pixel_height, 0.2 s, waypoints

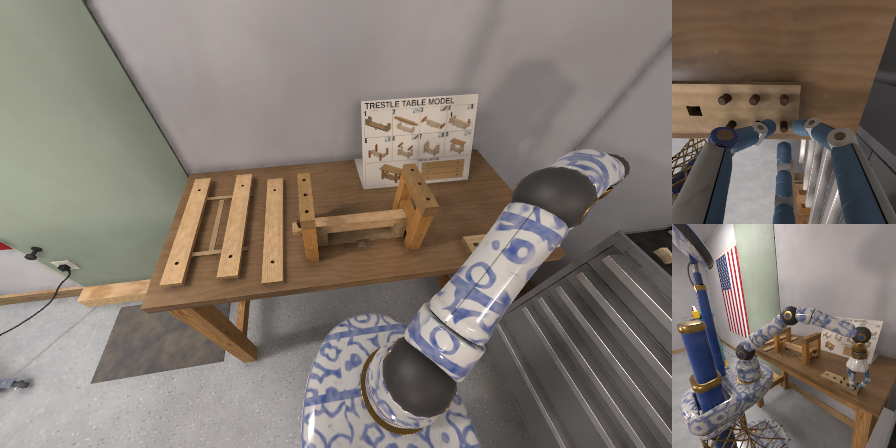R 590 596 430, 0 100 -1, 93 0 -37, 23, tips 0 -19 147, 16 10 147, -17 10 147. Base. Camera 643, 0 77 63, 100 0 0

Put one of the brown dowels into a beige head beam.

R530239038501499500499t500499499i500500500m500500500 B500500500
